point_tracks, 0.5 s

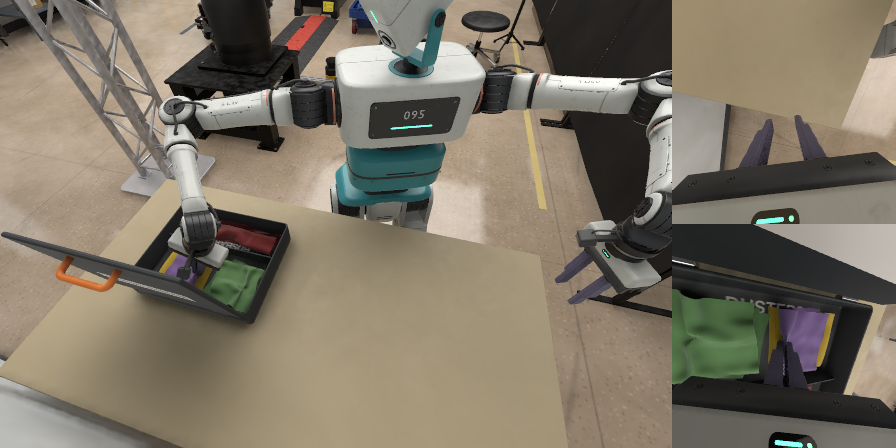R -385 128 842, -37 47 80, -89 -43 -15, 4. L 520 144 668, 2 61 79, -11 -79 61, 40. Base. Camera 780, -2 -61 -79
0: (198.0, 251.9, 0.746)
1: (201.9, 270.4, 0.844)
2: (193.8, 266.9, 0.841)
10: (605.9, 260.2, 0.573)
11: (561.0, 275.8, 0.686)
12: (576.8, 300.6, 0.649)
base: (0.000, 0.000, 0.000)

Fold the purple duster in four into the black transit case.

0: (200.8, 253.2, 0.748)
1: (206.1, 272.4, 0.847)
2: (193.0, 266.7, 0.841)
